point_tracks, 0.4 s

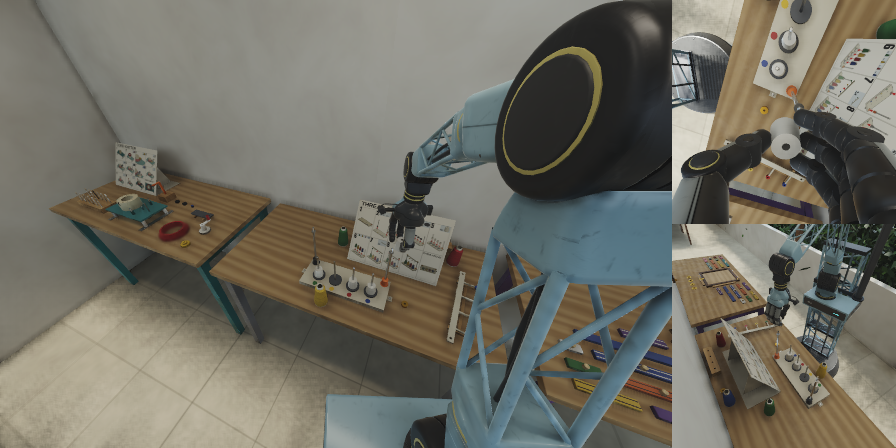R 231 60 783, 0 77 64, 4 -64 77, 31, tips 0 -26 176, 30 20 177, 0 28 179, -30 19 177. Base. Camera 827, 0 -77 -64
0: (408.4, 212.9, 0.706)
1: (402.6, 245.5, 0.764)
2: (399.8, 235.3, 0.803)
3: (0.000, -0.026, 0.176)
4: (0.030, 0.020, 0.177)
5: (0.000, 0.028, 0.179)
6: (-0.030, 0.019, 0.177)
base: (0.000, 0.000, 0.000)

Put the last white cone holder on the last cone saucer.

0: (371.7, 211.4, 0.732)
1: (368.3, 241.7, 0.794)
2: (367.7, 234.9, 0.822)
3: (0.000, -0.015, 0.173)
4: (0.030, 0.017, 0.176)
5: (0.000, 0.014, 0.175)
6: (-0.030, 0.016, 0.176)
